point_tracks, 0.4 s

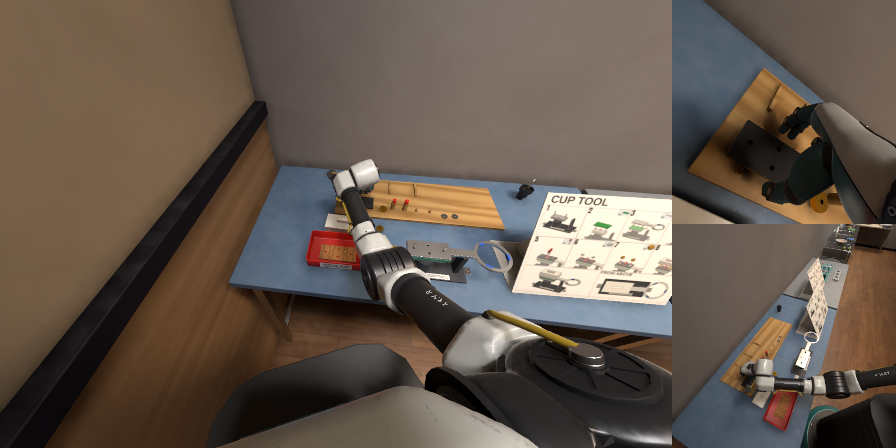R 84 -98 883, 0 64 77, 14 -76 63, 66, tips 15 6 124, 24 87 125, 7 88 126, -10 40 66, -21 39 59. Base. Head -15 50. Camera 663, 0 -64 -77
0: (359.6, 171.6, 0.791)
1: (356.2, 205.3, 0.855)
2: (358.1, 189.6, 0.910)
3: (0.015, 0.006, 0.124)
4: (0.024, 0.087, 0.125)
5: (0.007, 0.088, 0.126)
6: (-0.010, 0.040, 0.066)
7: (-0.021, 0.039, 0.059)
base: (0.000, 0.000, 0.000)
head: (-0.263, 0.872)

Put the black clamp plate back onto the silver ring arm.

0: (359.1, 174.8, 0.801)
1: (355.8, 207.8, 0.866)
2: (357.6, 192.1, 0.921)
6: (-0.010, 0.041, 0.066)
